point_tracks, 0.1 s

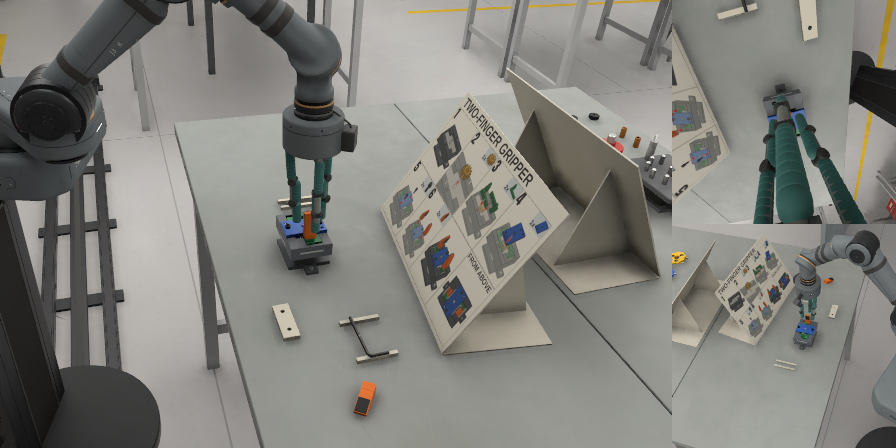R -44 -13 1177, -4 83 55, -67 39 -63, 36. Base. Camera 777, 6 -82 -57
0: (311.7, 155.4, 1.111)
1: (321.0, 209.9, 1.195)
2: (299.1, 222.0, 1.160)
base: (0.000, 0.000, 0.000)

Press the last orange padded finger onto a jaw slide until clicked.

0: (311.7, 155.7, 1.111)
1: (321.0, 210.2, 1.195)
2: (299.1, 222.3, 1.160)
